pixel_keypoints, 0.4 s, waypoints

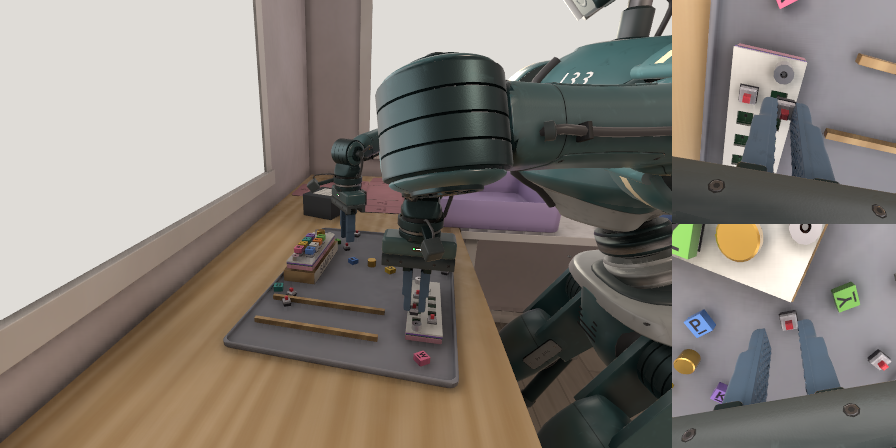R 29 28 950, 1 94 33, -34 -31 89, 24. L 132 131 626, 1 94 33, -97 -7 23, 13. Base. Camera 390, 0 -94 -33

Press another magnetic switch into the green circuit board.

R510446505513519505506511505 L585522503574620500586622505 B500500500
